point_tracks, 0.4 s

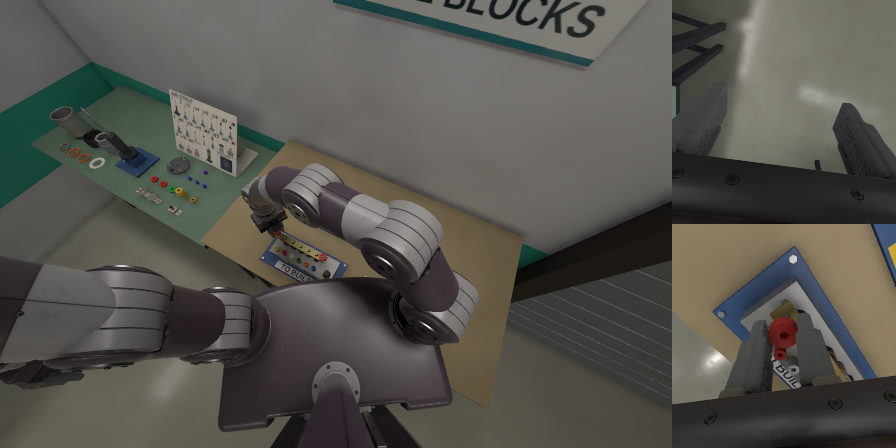R -204 22 825, 0 46 89, 81 -52 27, 25. L -491 249 487, 1 46 89, -37 83 -43, 94. Base. Camera 857, 0 -46 -89
0: (266.5, 211.9, 0.718)
1: (269.7, 232.9, 0.819)
2: (281.1, 226.0, 0.831)
10: (24.9, 345.0, 0.381)
11: (69.4, 376.5, 0.463)
12: (114.4, 317.7, 0.512)
base: (0.000, 0.000, 0.000)

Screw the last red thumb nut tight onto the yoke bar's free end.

0: (267.5, 213.6, 0.725)
1: (273.6, 232.4, 0.829)
2: (278.7, 229.3, 0.835)
10: (25.0, 345.0, 0.381)
11: (69.5, 376.5, 0.463)
12: (114.4, 317.6, 0.512)
